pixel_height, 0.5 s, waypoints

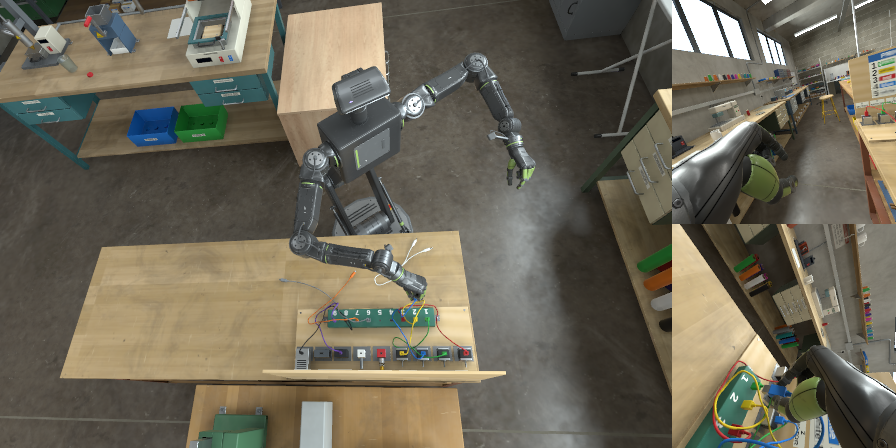R 98 1318 333, 4 88 -47, 100 -6 -3, 4, tips 16 33 125, 16 59 126, 7 45 63, -10 43 56, -22 42 51. L 504 1260 742, -16 79 -60, -46 47 75, 13, tips 15 -27 124, 15 -67 125, 6 -44 74, -10 -40 66, -21 -39 60. Base. Camera 1492, -13 89 44, 99 15 0

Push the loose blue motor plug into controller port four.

R395311154471509501496t502514496i502485495r500500500l500500501 L514183232500500500499i499500500m500500499r500500499l500500500 B500500500
